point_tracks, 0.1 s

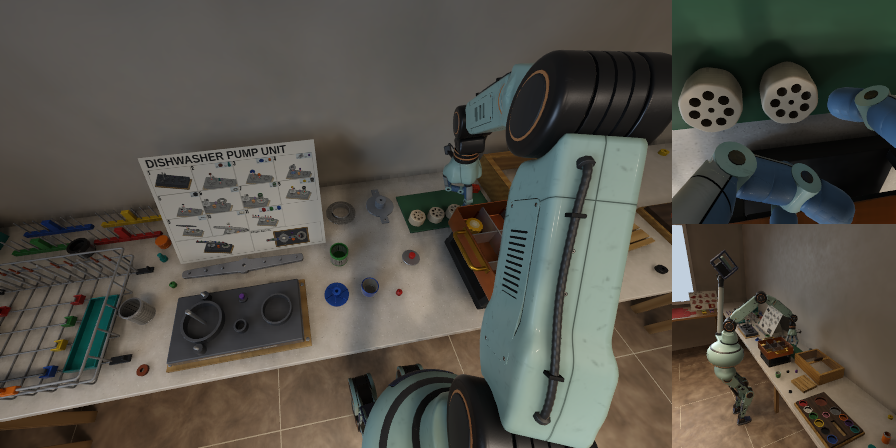R 363 -79 775, 20 62 76, 92 15 -36, 55, tips 0 29 102, 33 19 147, -35 20 151. Base. Head -10 55. Camera 674, 0 -57 -82
0: (462.3, 165.3, 0.685)
1: (441.8, 195.5, 0.789)
2: (469.0, 198.3, 0.762)
3: (0.000, 0.029, 0.102)
4: (0.033, 0.019, 0.147)
5: (-0.035, 0.020, 0.151)
base: (0.000, 0.000, 0.000)
head: (-0.175, 0.959)

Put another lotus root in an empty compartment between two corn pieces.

0: (461.5, 166.6, 0.689)
1: (441.2, 196.4, 0.793)
2: (468.4, 199.2, 0.766)
head: (-0.173, 0.960)
